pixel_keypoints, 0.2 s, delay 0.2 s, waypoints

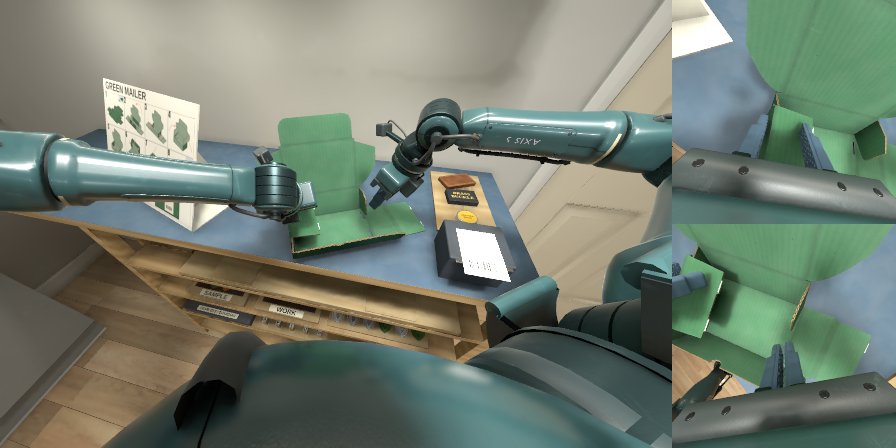R 94 -51 518, -31 49 81, 66 -50 56, 5. L -101 -42 528, -7 4 100, 97 -23 7, 45. Base. Head -22 46. Camera 429, 0 -70 -72

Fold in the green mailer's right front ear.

R604436429571507416570498416 L448465511468473508444481508 B500500500 E501500
